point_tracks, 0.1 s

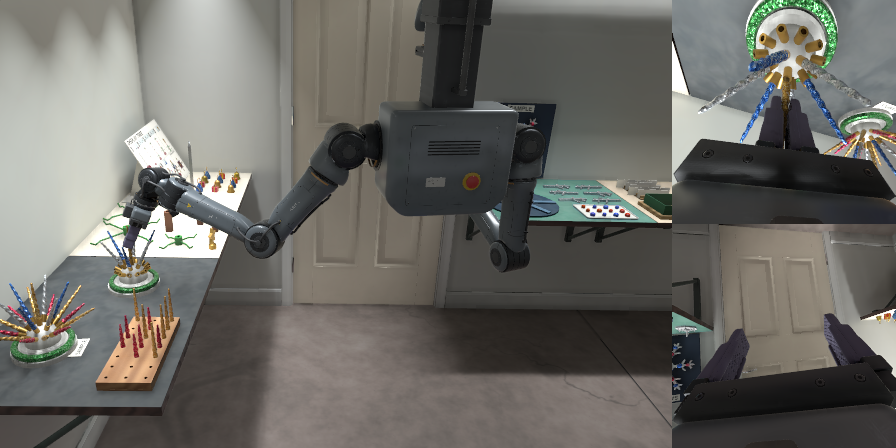R 356 -112 2057, -25 28 93, -95 13 -29, 94. L -607 55 1603, -44 87 24, 28 38 -88, 10. Base. Camera 1594, 3 -92 -39
0: (443.5, 182.0, 1.946)
1: (443.2, 191.5, 2.074)
2: (416.0, 194.9, 2.040)
10: (142.4, 205.9, 1.575)
11: (127.5, 243.8, 1.590)
12: (128.1, 239.6, 1.617)
base: (0.000, 0.000, 0.000)

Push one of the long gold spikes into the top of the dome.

0: (443.7, 182.0, 1.946)
1: (443.4, 191.6, 2.073)
2: (416.2, 195.0, 2.040)
10: (143.1, 210.4, 1.580)
11: (128.6, 247.6, 1.600)
12: (129.0, 244.8, 1.618)
